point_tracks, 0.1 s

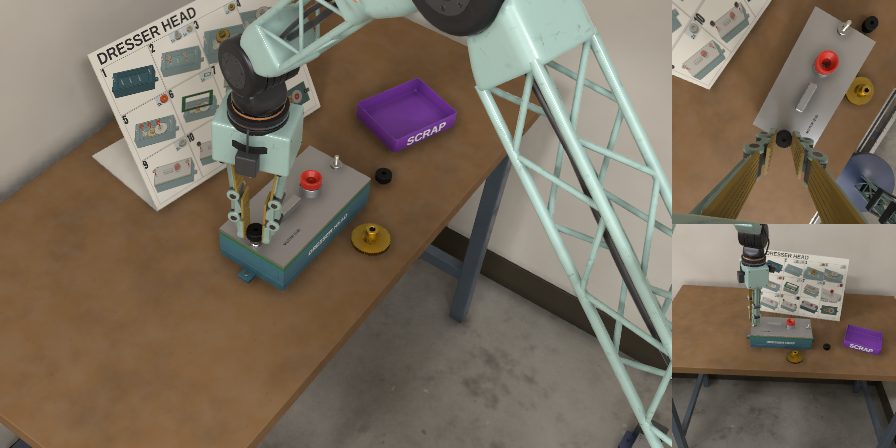R -130 0 1515, -8 66 74, 97 23 -11, 28. Camera 1249, 7 -67 -74
0: (255.9, 170.8, 1.425)
1: (240.6, 219.3, 1.517)
2: (269.2, 226.2, 1.512)

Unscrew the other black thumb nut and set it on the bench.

0: (256.0, 167.0, 1.419)
1: (243.8, 216.8, 1.511)
2: (266.1, 222.2, 1.507)
